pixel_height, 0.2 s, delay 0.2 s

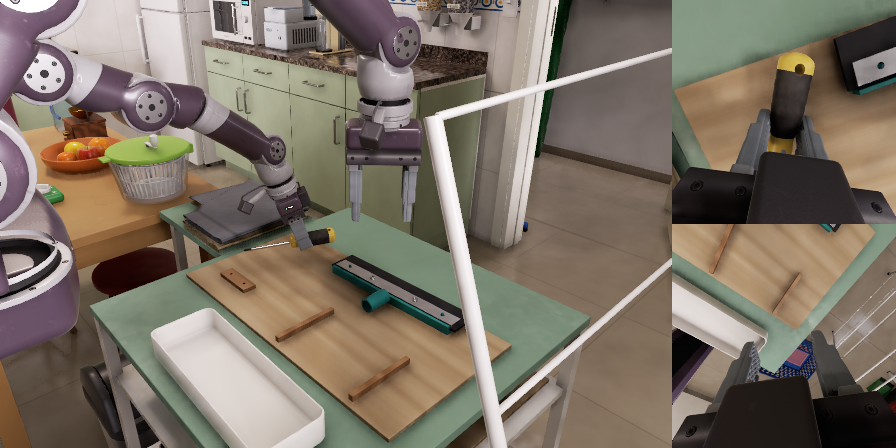R 59 312 677, 0 100 0, 100 0 -6, 58. L -79 562 1068, 30 95 7, 23 0 -97, 31. Base. Camera 616, 0 44 90, 100 1 0

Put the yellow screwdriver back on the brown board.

R380209304 L303240051500500500490 B500500500
